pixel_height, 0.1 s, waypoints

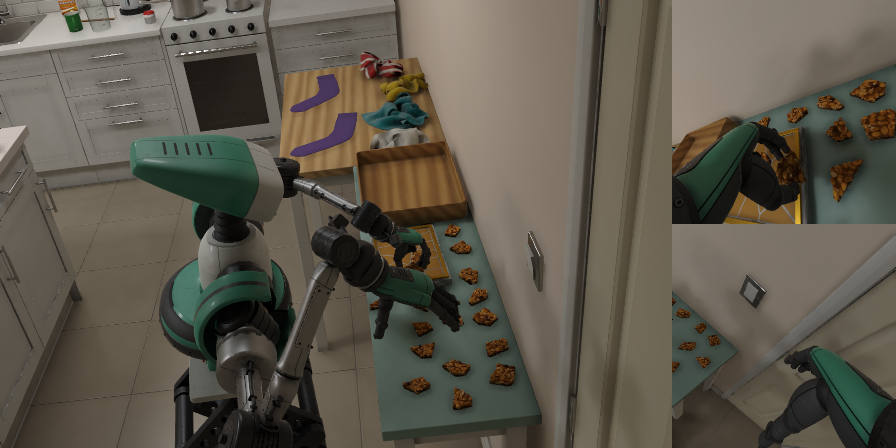R 29 808 919, 3 100 0, 98 -3 17, 96, tips 15 -12 123, 21 106 124, 4 106 125, -13 107 122, -28 104 102. L 58 1160 1538, 2 100 -1, -88 2 -47, 40, tips 15 -18 124, 23 -75 125, 7 -70 125, -10 -41 62, -21 -40 56. Base. Camera 1229, -7 54 84, 99 12 0

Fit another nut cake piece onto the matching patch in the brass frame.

R413323421 L407253069501447501486t500497500i500501500m500502499r500500500l500500500 B500500500
